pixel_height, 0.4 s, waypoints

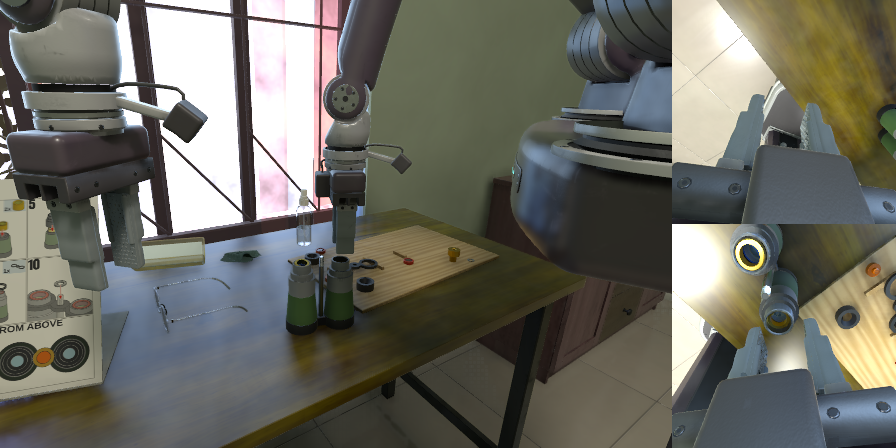R 17 233 586, 1 100 0, -12 0 99, 36. L -205 157 322, 0 100 0, 23 0 97, 36. Base. Camera 382, 1 33 94, 100 -3 0

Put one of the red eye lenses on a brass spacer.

R377237120499449500504 L109263226500500500500
